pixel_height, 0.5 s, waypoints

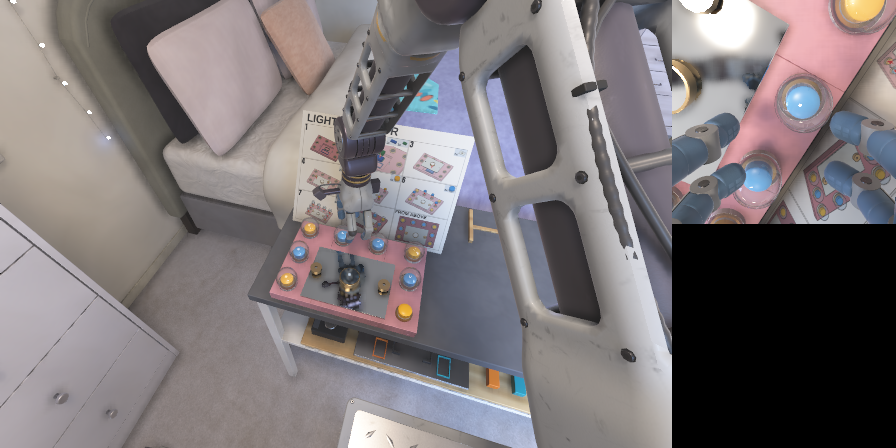R 41 568 475, 0 100 0, -23 0 97, 57, tips 19 -35 146, 18 38 146, -18 35 146, -18 -35 146. Base. Camera 672, 0 76 64, 100 0 0

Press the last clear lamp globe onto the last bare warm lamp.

R422244131500500500501t499499501i500500500m500502500r500498500 B500500500
